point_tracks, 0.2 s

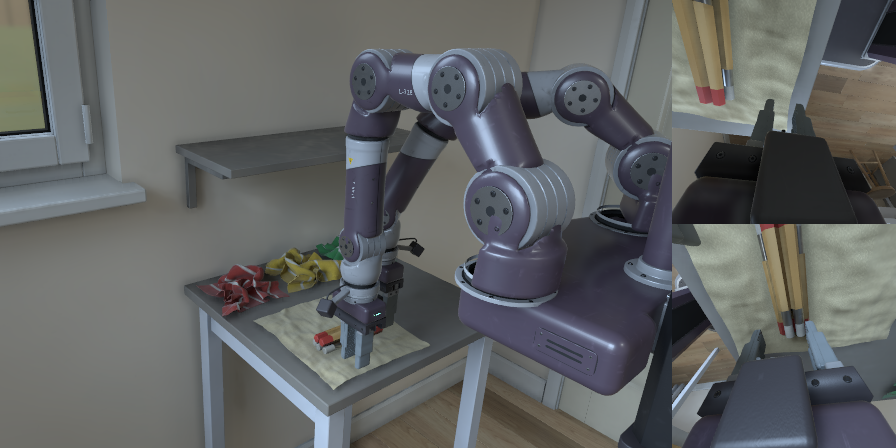R 82 185 1168, -4 94 35, -62 -30 72, 59. L 36 241 1035, -4 94 34, 62 29 -73, 28. Base. Camera 1407, 5 -94 -35
0: (378.7, 259.5, 1.126)
1: (387.9, 320.7, 1.139)
2: (362.0, 304.8, 1.196)
10: (358.1, 295.9, 0.994)
11: (363.2, 360.6, 1.017)
12: (346.2, 348.4, 1.053)
base: (0.000, 0.000, 0.000)

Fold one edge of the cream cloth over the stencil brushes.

0: (389.4, 262.2, 1.109)
1: (396.2, 322.7, 1.128)
2: (374.3, 309.3, 1.174)
10: (357.9, 295.9, 0.993)
11: (363.2, 360.6, 1.017)
12: (346.1, 348.4, 1.052)
